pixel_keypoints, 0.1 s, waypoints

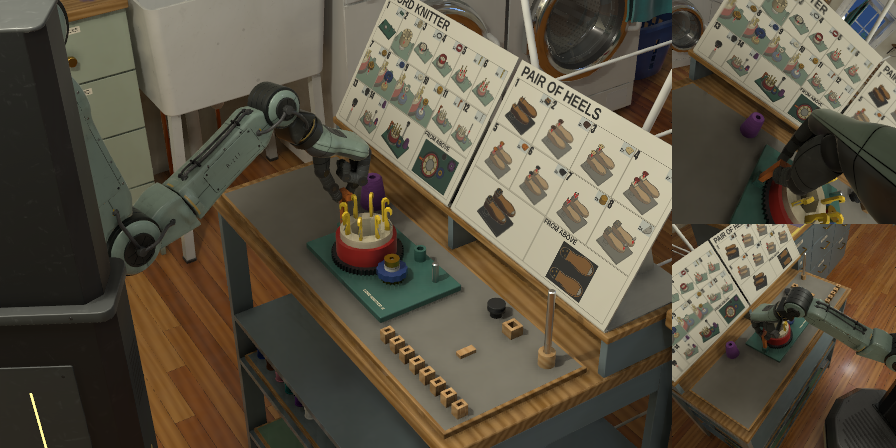R 13 -62 2004, 8 82 57, 89 -31 33, 0, tips 19 44 148, 22 70 150, 9 54 75, -13 52 68. Base. Camera 1202, -5 -83 -56

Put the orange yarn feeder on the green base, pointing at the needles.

R501366500500453499512446500t500499500i500501500m500499501r500499500 B500500500
